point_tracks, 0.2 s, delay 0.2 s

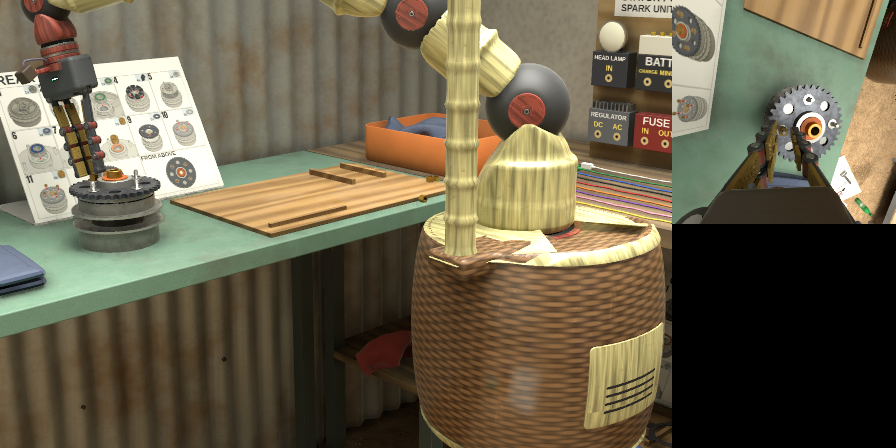R -421 -105 1610, 23 96 16, 82 -10 -57, 21. Base. Camera 1306, -1 -96 -27
0: (70.9, 93.4, 1.591)
1: (82.0, 163.6, 1.621)
2: (97.9, 160.3, 1.598)
base: (0.000, 0.000, 0.000)

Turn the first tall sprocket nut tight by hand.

0: (69.9, 93.8, 1.589)
1: (77.9, 165.3, 1.604)
2: (101.6, 159.2, 1.614)
